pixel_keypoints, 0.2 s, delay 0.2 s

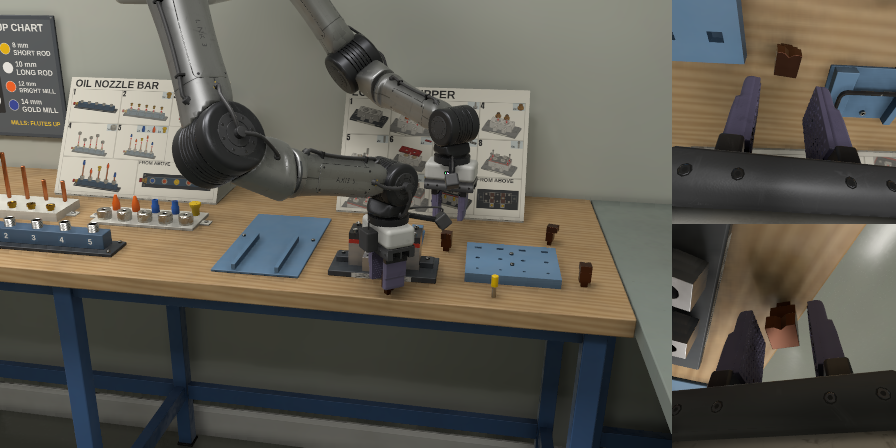R 88 90 1275, 0 94 35, 43 32 -85, 38. L 224 -25 1449, 1 93 36, -95 -11 30, 38. Base. Camera 573, 0 -93 -36

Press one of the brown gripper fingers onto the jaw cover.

R551480500546574488552580513 L614392500 B500500500
